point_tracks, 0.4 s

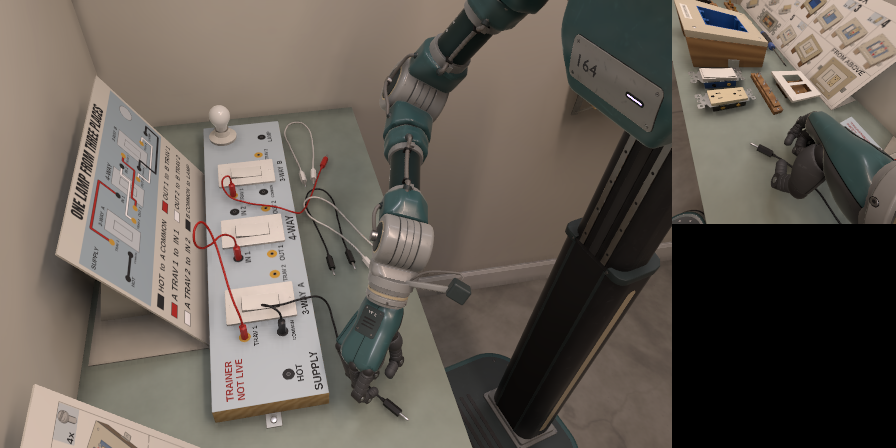R 67 240 813, 17 79 59, -65 54 -53, 13, tips 17 27 107, 17 66 108, 7 43 74, -10 40 66, -21 39 59. Base. Camera 787, 1 -69 -72
0: (370.1, 330.9, 0.742)
1: (387.1, 377.7, 0.822)
2: (373.7, 393.1, 0.804)
3: (0.017, 0.027, 0.107)
4: (0.017, 0.066, 0.108)
5: (0.007, 0.043, 0.074)
6: (-0.010, 0.040, 0.066)
7: (-0.021, 0.039, 0.059)
base: (0.000, 0.000, 0.000)

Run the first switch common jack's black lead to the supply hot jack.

0: (375.5, 344.1, 0.748)
1: (391.6, 389.0, 0.828)
2: (378.0, 404.3, 0.811)
4: (0.017, 0.067, 0.108)
6: (-0.010, 0.040, 0.065)
